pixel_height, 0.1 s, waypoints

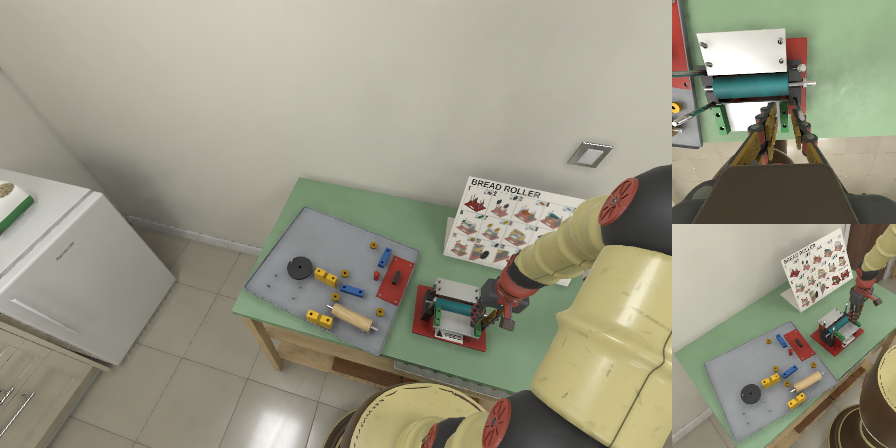R 406 846 323, 0 100 0, 96 0 -27, 23. Base. Camera 975, 0 79 62, 100 0 0

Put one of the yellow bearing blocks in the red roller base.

R485310178500499501513 B500500500
